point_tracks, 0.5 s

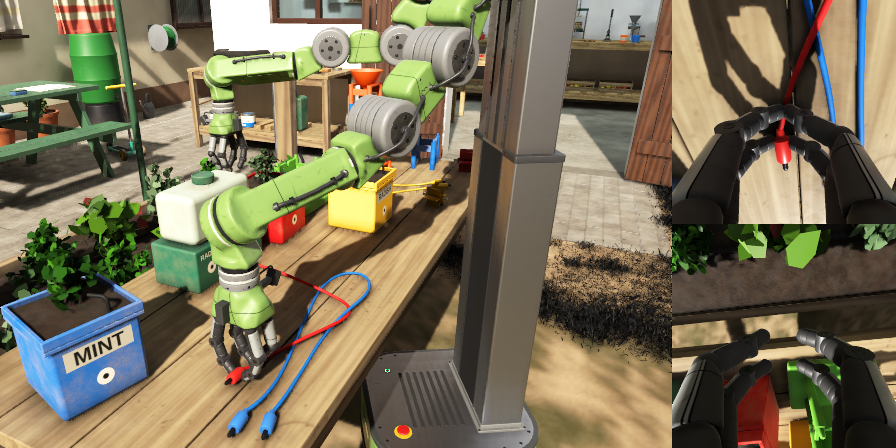R -302 -168 1490, 3 93 38, 50 -34 80, 26, tips 18 -21 147, 18 21 146, -18 21 147, -18 -22 147. L -141 224 835, 1 92 39, 85 20 -49, 0, tips 19 5 147, 18 -6 147, -18 -16 146, -18 12 145. Base. Camera 542, -1 -92 -38
0: (224.4, 121.9, 1.444)
1: (223.4, 166.1, 1.471)
2: (234.2, 162.0, 1.508)
3: (0.018, -0.021, 0.147)
4: (0.018, 0.021, 0.146)
5: (-0.018, 0.021, 0.147)
6: (-0.018, -0.022, 0.147)
10: (240.6, 298.4, 0.788)
11: (251.2, 365.6, 0.830)
12: (241.7, 361.4, 0.839)
13: (0.019, 0.005, 0.147)
14: (0.018, -0.006, 0.147)
15: (-0.018, -0.016, 0.146)
16: (-0.018, 0.012, 0.145)
base: (0.000, 0.000, 0.000)

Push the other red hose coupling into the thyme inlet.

0: (224.4, 121.9, 1.444)
1: (223.4, 166.0, 1.471)
2: (234.2, 162.0, 1.508)
10: (237.4, 279.4, 0.783)
11: (248.2, 348.0, 0.825)
12: (238.8, 343.8, 0.835)
13: (0.019, -0.022, 0.129)
14: (0.018, 0.032, 0.119)
15: (-0.018, 0.022, 0.124)
16: (-0.018, -0.023, 0.124)
